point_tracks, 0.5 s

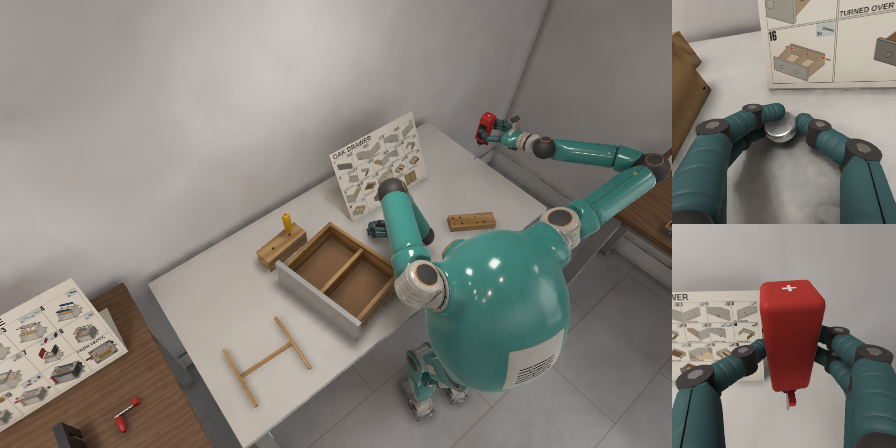R 553 -352 1585, -59 -43 69, 78 -52 34, 34, tips 0 -21 142, 12 30 148, -12 30 148. L 148 5 1714, -74 -16 65, 64 -44 63, 17, tips 0 19 145, 12 -7 142, -12 -22 146. Base. Camera 1403, -2 -60 -80
0: (513.3, 137.1, 1.503)
1: (480.0, 130.9, 1.576)
2: (489.8, 124.4, 1.594)
3: (0.000, -0.021, 0.142)
4: (0.012, 0.030, 0.148)
5: (-0.012, 0.030, 0.148)
10: (397.3, 229.5, 1.637)
11: (374.7, 222.3, 1.726)
12: (369.3, 226.3, 1.703)
13: (0.000, 0.019, 0.145)
14: (0.012, -0.007, 0.142)
15: (-0.012, -0.022, 0.146)
base: (0.000, 0.000, 0.000)

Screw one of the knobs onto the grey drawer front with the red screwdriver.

0: (513.2, 137.0, 1.502)
1: (481.3, 130.0, 1.578)
2: (488.4, 125.2, 1.592)
3: (0.000, 0.018, 0.117)
4: (0.012, -0.010, 0.131)
5: (-0.012, -0.010, 0.132)
10: (397.4, 229.3, 1.634)
11: (373.7, 223.1, 1.719)
12: (370.5, 225.5, 1.706)
13: (0.000, 0.015, 0.144)
15: (-0.012, -0.015, 0.145)
